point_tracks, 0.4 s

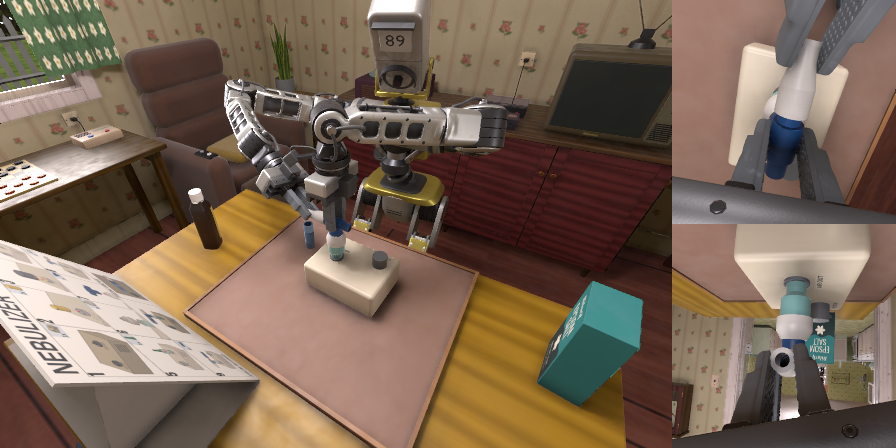R -58 -27 691, 63 75 -20, 58 -29 76, 17. L -1 -6 656, 5 80 60, 57 -51 64, 24. Base. Camera 584, -3 -79 -62
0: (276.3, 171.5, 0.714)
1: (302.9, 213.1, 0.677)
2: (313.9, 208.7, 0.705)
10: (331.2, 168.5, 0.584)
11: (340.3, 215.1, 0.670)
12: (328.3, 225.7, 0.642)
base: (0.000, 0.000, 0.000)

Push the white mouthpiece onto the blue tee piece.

0: (280.1, 173.5, 0.711)
1: (308.7, 214.3, 0.676)
2: (317.0, 210.9, 0.698)
10: (329.3, 167.2, 0.588)
11: (336.0, 214.5, 0.672)
12: (326.8, 222.3, 0.651)
